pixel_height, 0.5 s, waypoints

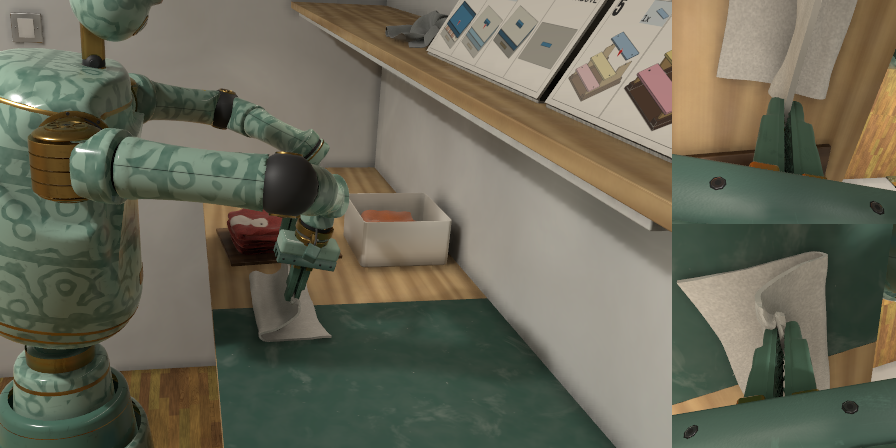R -50 613 1267, -25 97 5, -94 -23 -25, 4. L -81 602 1502, -21 97 -16, -96 -23 -15, 3. Base. Camera 693, 2 35 94, 100 -5 0

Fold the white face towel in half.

R302308048495499508496 L294257052502501510498 B500500500
